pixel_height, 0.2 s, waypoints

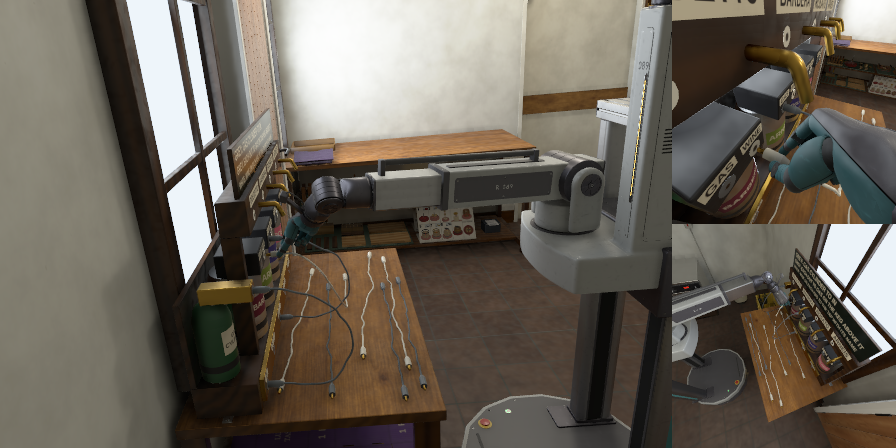R -183 499 1183, -55 83 -14, -12 9 99, 0, tips 19 38 122, 16 64 122, 7 32 70, -8 29 64, -17 31 56. Base. Camera 798, -3 34 94, 100 8 0

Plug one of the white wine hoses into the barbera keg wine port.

R280251300500500501500t500508497i501492498m500500501r500499499l500500501 B500499500
